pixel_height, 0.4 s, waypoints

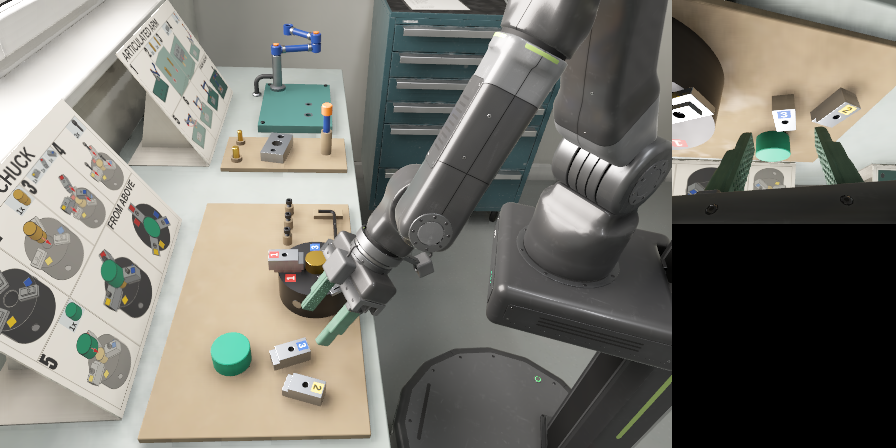R -5 519 416, -54 82 -20, 35 0 -94, 55. Base. Camera 602, 2 64 77, 100 -4 0

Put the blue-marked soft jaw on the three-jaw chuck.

R293347034500500499485 B500500500
